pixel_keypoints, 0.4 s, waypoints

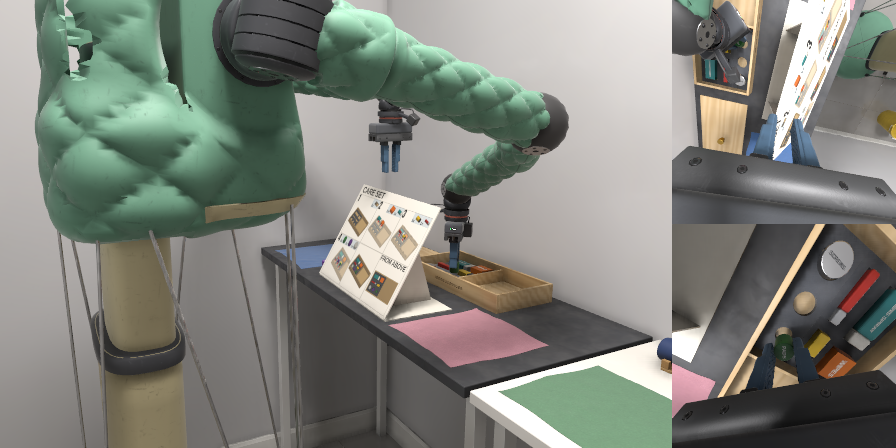R 330 106 1681, 0 98 21, 31 -20 93, 25. L 147 -153 1635, 1 98 22, -90 10 -43, 20. Base. Camera 537, -1 -98 -21

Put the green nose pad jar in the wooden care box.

R618499501615562508616560494 L553348499546416500559414500 B500500500
